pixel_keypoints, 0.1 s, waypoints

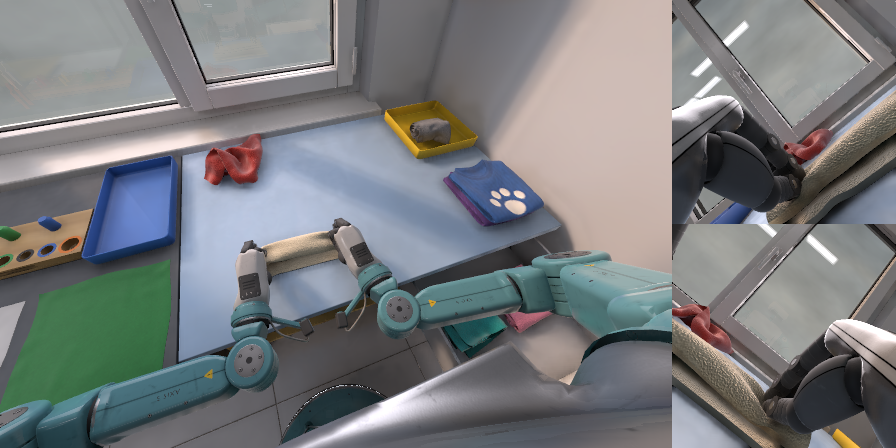R -6 24 552, -35 -19 92, -25 -93 -28, 0, tips 16 38 124, 20 46 124, 4 51 127. L -162 63 524, -18 -24 95, 19 94 27, 0, tips 13 -37 124, 21 -43 123, 5 -50 126. Base. Head -20 54. Camera 1204, 0 -58 -81

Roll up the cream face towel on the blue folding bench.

R517527495498523500496512505t500497499i501509501m501507498 L416579503426549503423537503t504487495i499505498m500506497 B500500500 E503498
